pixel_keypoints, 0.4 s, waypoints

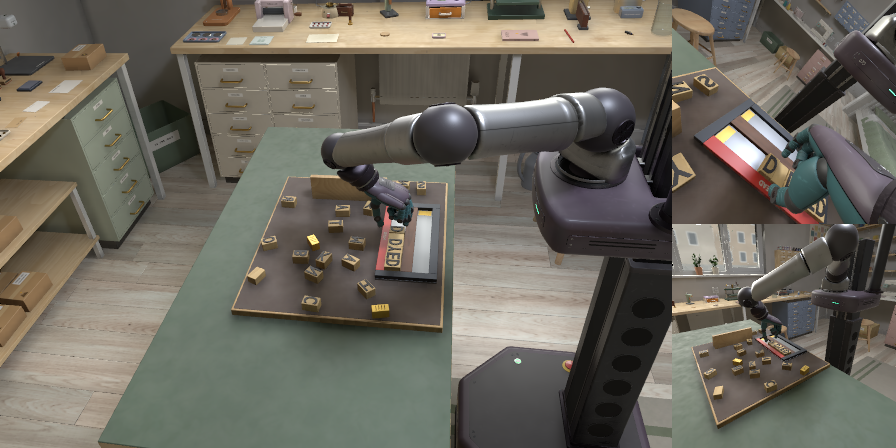R 134 -6 1330, 7 78 62, 100 -2 -8, 27, tips 15 18 124, 15 76 125, 7 43 74, -10 41 65, -22 40 58. Base. Camera 901, -7 -78 -62

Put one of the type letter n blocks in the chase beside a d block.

R533445480526516471544501492t500500500i500499500m500500500r500499501l501499501 B500500500
